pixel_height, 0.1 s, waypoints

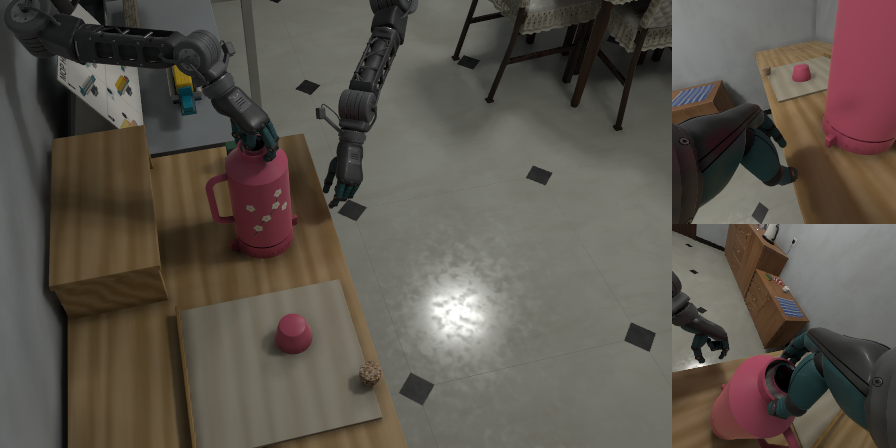R -165 976 1060, 0 100 0, 82 0 -57, 62, tips 14 8 124, 25 85 125, 7 85 125, -10 43 56. L -13 1212 1143, -40 91 -11, -26 0 96, 22, tips 15 -21 125, 15 -72 125, 6 -43 74, -10 -40 66. Base. Camera 1263, 0 75 66, 100 0 0

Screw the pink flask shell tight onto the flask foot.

R253148281500550500486t506540492i497481498m500481496r500501500 L329195052500500500499t500500500i499500500m500500500r500500500 B501500500
